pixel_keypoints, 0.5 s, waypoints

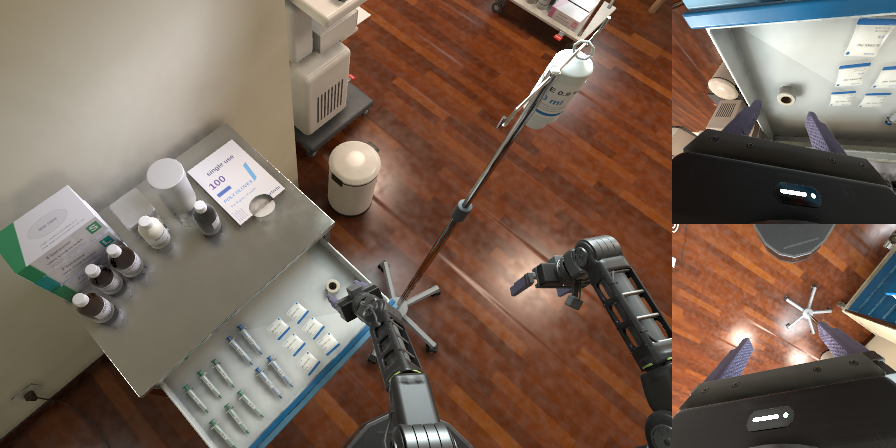R 515 170 1112, -4 42 90, -100 -1 -4, 110. L 23 191 1226, -32 -8 95, -87 41 -26, 75. Camera 2126, 4 -42 -91

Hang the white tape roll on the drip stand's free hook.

R723576500724598500674598500 L518614544486607537514581536
